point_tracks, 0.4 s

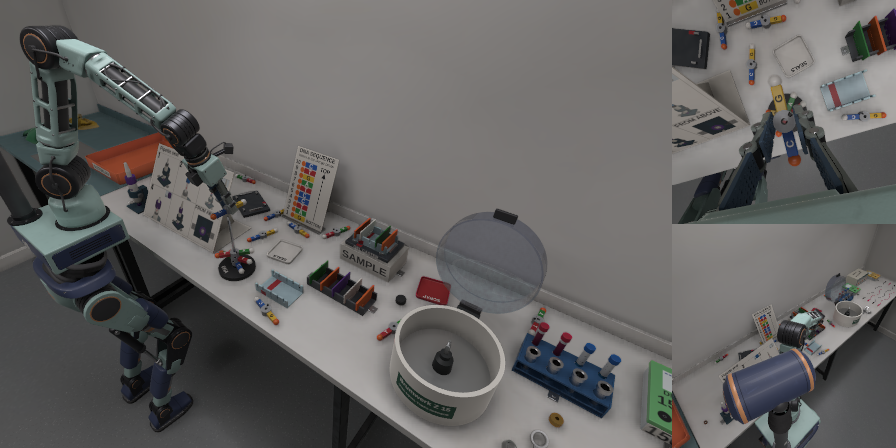R -325 -57 1096, 19 63 76, 77 38 -51, 28. Base. Camera 1687, 2 -81 -58
0: (209.0, 174.9, 1.006)
1: (222.1, 201.1, 1.108)
2: (231.9, 206.8, 1.084)
base: (0.000, 0.000, 0.000)

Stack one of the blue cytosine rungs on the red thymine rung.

0: (207.8, 178.0, 1.018)
1: (221.6, 204.2, 1.118)
2: (229.5, 208.7, 1.099)
